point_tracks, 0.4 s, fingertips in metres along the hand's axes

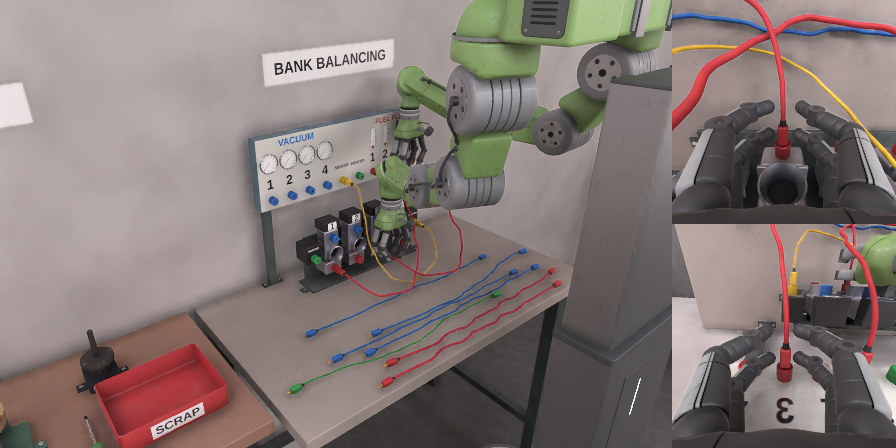R 225 -180 1585, 4 91 42, -77 30 -57, 22, tips 19 -19 146, 18 18 146, -18 18 146, -18 -19 146. L 161 88 1512, 4 91 41, -81 27 -52, 22, tips 19 19 146, 18 -18 146, -18 -19 146, -18 19 146. Base. Camera 1590, -3 -90 -43
0: (408.6, 126.4, 1.534)
1: (412.3, 163.1, 1.597)
2: (403.1, 166.3, 1.573)
3 thumb: (0.019, -0.019, 0.146)
4 index: (0.018, 0.018, 0.146)
5 middle: (-0.018, 0.018, 0.146)
6 ring: (-0.018, -0.019, 0.146)
10: (390.0, 215.6, 1.462)
11: (384.3, 255.0, 1.501)
12: (395.0, 250.8, 1.522)
13 thumb: (0.019, 0.019, 0.146)
14 index: (0.018, -0.018, 0.146)
15 middle: (-0.018, -0.019, 0.146)
16 ring: (-0.018, 0.019, 0.146)
base: (0.000, 0.000, 0.000)

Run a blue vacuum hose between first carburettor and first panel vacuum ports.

0: (412.9, 122.6, 1.515)
1: (416.6, 159.8, 1.578)
2: (407.0, 163.1, 1.553)
3 thumb: (0.019, -0.020, 0.146)
4 index: (0.018, 0.019, 0.146)
5 middle: (-0.018, 0.019, 0.146)
6 ring: (-0.018, -0.020, 0.146)
10: (394.7, 202.9, 1.430)
11: (388.4, 243.6, 1.468)
12: (399.8, 239.3, 1.490)
13 thumb: (0.019, 0.020, 0.146)
14 index: (0.018, -0.019, 0.146)
15 middle: (-0.018, -0.020, 0.146)
base: (-0.001, 0.000, -0.001)
